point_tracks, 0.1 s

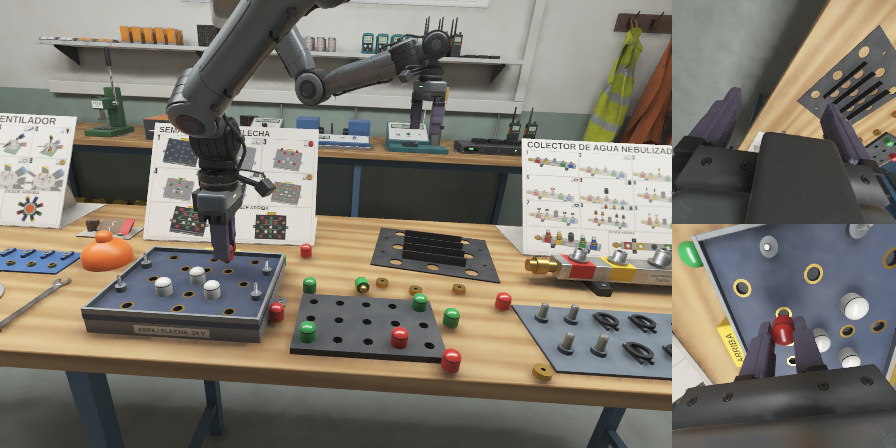R -210 48 689, -4 92 38, -5 38 -92, 24. L 249 -273 1030, -4 92 38, 30 37 -88, 94. Base. Camera 399, 4 -92 -38
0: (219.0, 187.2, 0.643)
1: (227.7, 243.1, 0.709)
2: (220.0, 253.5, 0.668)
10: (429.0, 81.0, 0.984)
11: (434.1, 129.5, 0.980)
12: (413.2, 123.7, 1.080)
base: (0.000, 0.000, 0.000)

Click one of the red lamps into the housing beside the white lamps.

0: (219.5, 190.1, 0.644)
1: (226.2, 248.3, 0.700)
2: (222.5, 253.3, 0.680)
10: (429.0, 81.0, 0.984)
11: (434.1, 129.5, 0.980)
12: (413.2, 123.8, 1.080)
